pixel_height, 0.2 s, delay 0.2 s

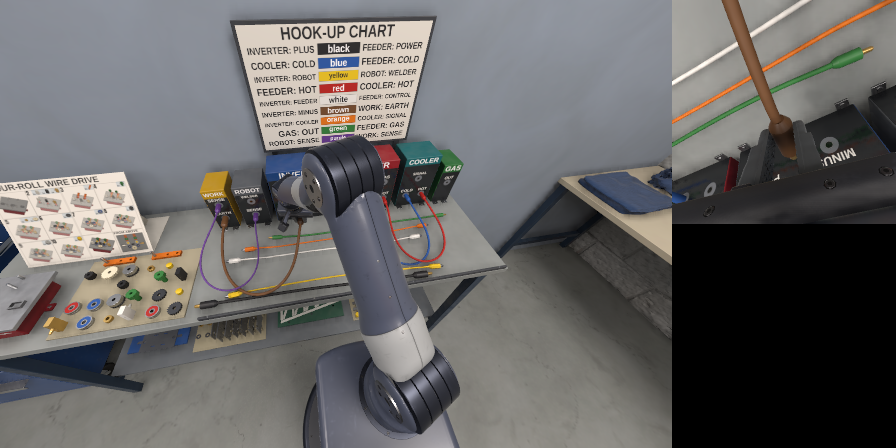R -131 607 570, 1 93 37, -100 0 3, 23. Base. Head -8 48. Camera 718, 0 74 67, 100 0 0

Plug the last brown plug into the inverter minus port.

R293218077501477501477 B500500500
